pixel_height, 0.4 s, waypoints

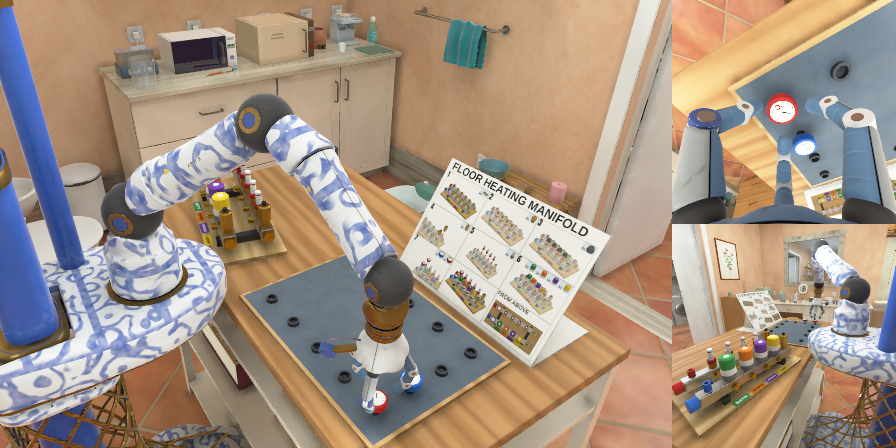R 79 732 645, -1 100 8, 38 -7 92, 56, tips 0 -36 146, 31 18 147, -31 18 146. Base. Camera 801, 1 52 85, 100 -1 0

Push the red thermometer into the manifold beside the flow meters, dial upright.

R375398045t500500500i500500500m500500500 B500500500
